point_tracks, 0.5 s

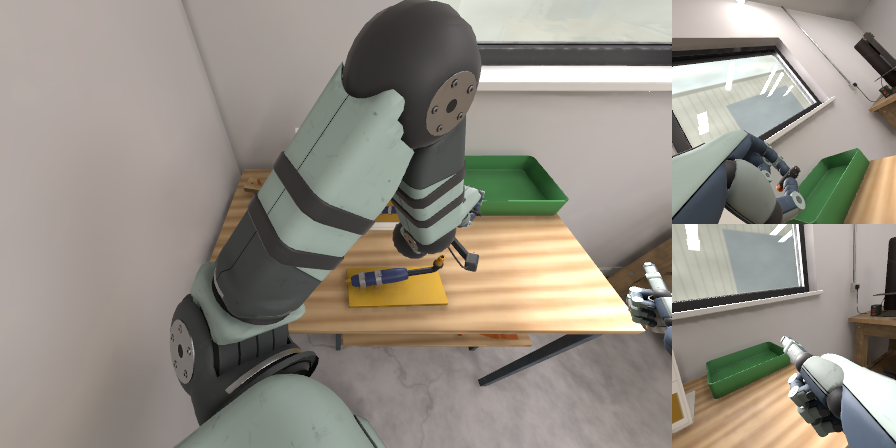R 465 117 450, -46 -21 86, 82 -48 32, 0, tips 55 80 67, 19 34 50, 5 31 48, -10 29 45. L 289 -25 549, 63 20 75, -42 90 11, 0, tips 15 -29 90, 16 -46 92, 5 -38 53, -9 -36 47. Base. Head 52 49. Camera 1487, 0 -66 -75
0: (730.3, 331.4, 0.346)
1: (604.2, 294.9, 0.446)
2: (609.9, 288.4, 0.453)
3: (0.055, 0.080, 0.067)
4: (0.019, 0.034, 0.050)
5: (0.005, 0.031, 0.048)
6: (-0.010, 0.029, 0.045)
10: (457.1, 194.8, 0.459)
11: (471.2, 215.3, 0.550)
12: (475.8, 206.4, 0.548)
13: (0.015, -0.029, 0.090)
14: (0.016, -0.046, 0.092)
15: (0.005, -0.038, 0.053)
16: (-0.009, -0.036, 0.047)
base: (0.000, 0.000, 0.000)
head: (0.900, 0.850)

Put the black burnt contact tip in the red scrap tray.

0: (735.5, 334.6, 0.344)
1: (607.7, 297.1, 0.445)
2: (613.4, 290.5, 0.451)
3: (0.054, 0.080, 0.067)
4: (0.020, 0.037, 0.047)
5: (0.004, 0.036, 0.045)
6: (-0.010, 0.031, 0.041)
10: (460.3, 196.2, 0.456)
11: (473.6, 216.3, 0.548)
12: (478.2, 207.6, 0.546)
13: (0.015, -0.036, 0.087)
14: (0.017, -0.040, 0.088)
base: (0.000, -0.001, -0.001)
head: (0.898, 0.850)
